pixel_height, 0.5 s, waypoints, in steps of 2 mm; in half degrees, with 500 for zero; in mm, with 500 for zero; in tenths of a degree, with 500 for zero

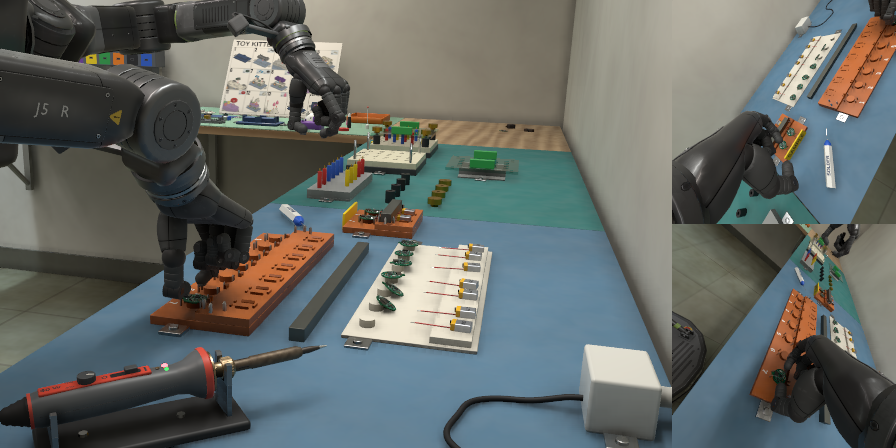R -138 262 720, 0 100 -1, 33 1 95, 13, tips 17 27 107, 18 65 108, 6 44 67, -10 42 60, -22 40 54. L -30 157 1159, -1 100 0, -74 -1 67, 18, tips 17 -24 106, 17 -70 107, 6 -43 75, -10 -40 66, -21 -39 59. Base. Camera 1066, 1 25 97, 100 -3 0

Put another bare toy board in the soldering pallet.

R170269430500574500501t500499500i500503500m500499507r500499504l501499505 L361180431500578499501t500500500i500500500m500500500r500500500l500500500 B500500500
